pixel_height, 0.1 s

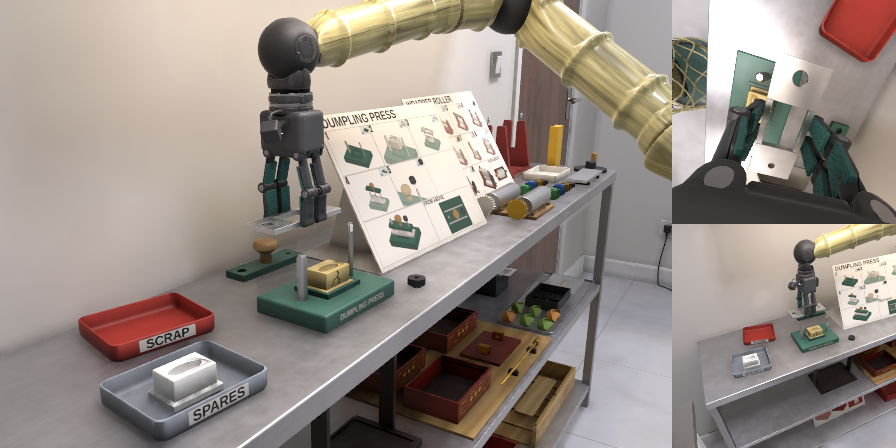R -63 226 916, 1 100 0, -80 1 60, 57. Camera 373, 0 26 97, 100 1 0

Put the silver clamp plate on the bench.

R270226117500500501490
